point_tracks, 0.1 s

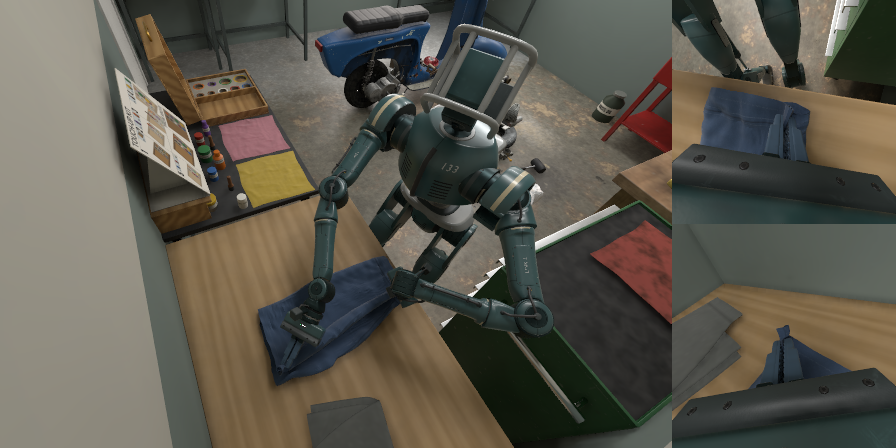R -131 369 893, -44 88 -15, -89 -41 22, 3. L 205 210 1069, 12 26 96, 38 88 -28, 4. Base. Camera 1818, 7 -59 -80
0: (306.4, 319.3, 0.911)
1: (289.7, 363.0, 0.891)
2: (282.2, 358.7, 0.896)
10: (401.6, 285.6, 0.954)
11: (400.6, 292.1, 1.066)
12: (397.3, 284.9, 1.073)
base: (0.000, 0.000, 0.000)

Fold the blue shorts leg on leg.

0: (305.6, 322.1, 0.915)
1: (289.9, 366.0, 0.896)
2: (282.0, 361.5, 0.901)
10: (402.3, 289.6, 0.956)
11: (400.6, 293.7, 1.070)
12: (398.0, 287.8, 1.075)
